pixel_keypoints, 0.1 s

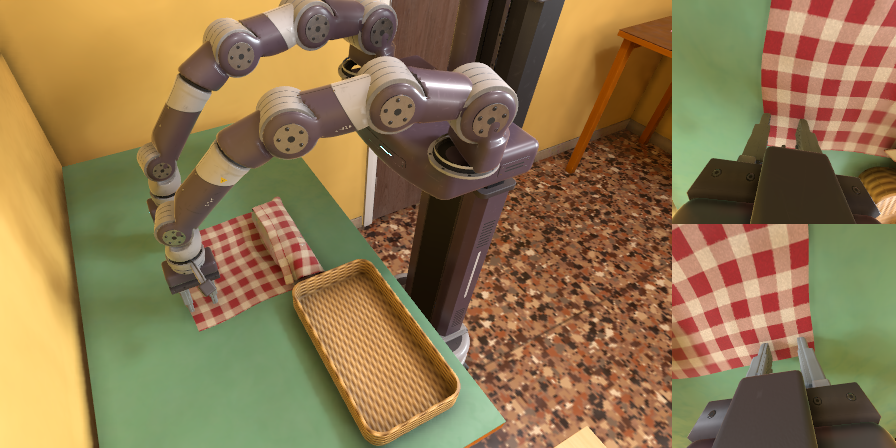R -364 31 1069, 0 71 71, -90 31 -32, 38. L -282 158 939, 0 71 70, 90 -31 32, 38. Base. Camera 799, 0 -71 -70

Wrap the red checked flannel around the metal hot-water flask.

R330467494 L353561496 B500500500
